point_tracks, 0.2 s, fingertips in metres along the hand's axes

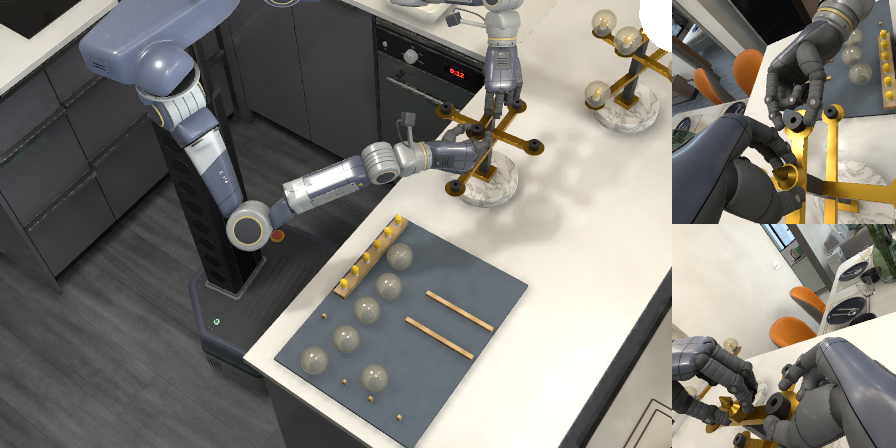R 301 -197 1810, 56 -53 64, 83 41 -38, 17, tips 15 24 124, 15 69 126, 6 43 74, -10 41 66, -22 40 59. L 337 -257 1842, 7 58 81, 4 -81 58, 22, tips 18 -28 125, 24 -65 125, 7 -66 125, -10 -40 63, -21 -40 57. Base. Camera 1614, -8 -59 -80
0: (449.8, 157.4, 1.733)
1: (468.5, 127.3, 1.818)
2: (484.1, 133.8, 1.803)
3 thumb: (0.015, 0.024, 0.124)
4 index: (0.015, 0.069, 0.126)
5 middle: (0.006, 0.043, 0.074)
6 ring: (-0.010, 0.041, 0.066)
7 little: (-0.022, 0.040, 0.059)
10: (495.2, 63.9, 1.745)
11: (490.1, 97.4, 1.854)
12: (491.3, 111.7, 1.830)
13 thumb: (0.018, -0.028, 0.125)
14 index: (0.024, -0.065, 0.125)
15 middle: (0.007, -0.066, 0.125)
16 ring: (-0.010, -0.040, 0.063)
17 little: (-0.021, -0.040, 0.057)
base: (0.000, 0.000, 0.000)

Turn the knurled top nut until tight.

0: (449.4, 156.6, 1.734)
1: (468.2, 126.7, 1.818)
2: (483.7, 133.1, 1.804)
5 middle: (0.006, 0.044, 0.075)
7 little: (-0.021, 0.040, 0.059)
10: (494.4, 62.9, 1.746)
11: (484.8, 97.6, 1.855)
12: (495.1, 110.8, 1.830)
13 thumb: (0.017, -0.027, 0.123)
14 index: (0.024, -0.066, 0.125)
15 middle: (0.007, -0.067, 0.125)
base: (0.000, 0.000, -0.001)
